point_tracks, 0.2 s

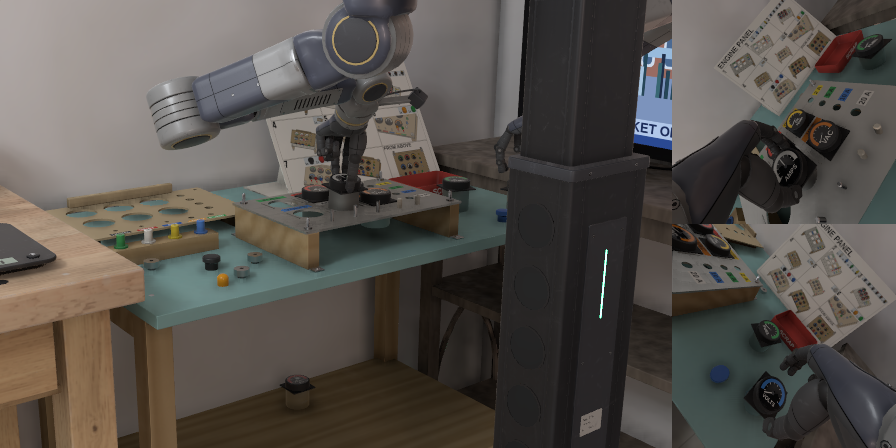R 376 -112 1899, -1 96 28, -84 -16 52, 70, tips 15 4 124, 24 89 126, 6 89 125, -10 41 66, -21 39 60. L 16 -81 1670, -9 93 35, 23 36 -90, 50, tips 16 -15 125, 24 -80 125, 7 -80 125, -10 -43 56, -22 -42 51. Base. Camera 500, 1 -96 -27
0: (526.0, 107.8, 1.866)
1: (543.5, 170.0, 1.876)
2: (501.5, 164.5, 1.923)
3: (0.015, 0.004, 0.124)
4: (0.024, 0.089, 0.126)
5: (0.006, 0.089, 0.125)
6: (-0.010, 0.041, 0.066)
7: (-0.021, 0.039, 0.060)
10: (350.8, 111.0, 1.628)
11: (349.2, 183.5, 1.639)
12: (339.6, 171.0, 1.701)
13: (0.016, -0.015, 0.125)
14: (0.024, -0.080, 0.125)
15: (0.007, -0.080, 0.125)
16: (-0.010, -0.043, 0.056)
17: (-0.022, -0.042, 0.051)
base: (0.000, 0.000, 0.000)

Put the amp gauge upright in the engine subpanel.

0: (525.9, 107.8, 1.867)
1: (543.5, 170.1, 1.876)
2: (501.3, 164.5, 1.923)
6: (-0.010, 0.041, 0.065)
10: (347.7, 112.6, 1.636)
11: (346.9, 183.7, 1.649)
12: (339.4, 175.0, 1.699)
13: (0.016, -0.030, 0.123)
14: (0.023, -0.072, 0.125)
15: (0.007, -0.073, 0.124)
16: (-0.010, -0.044, 0.055)
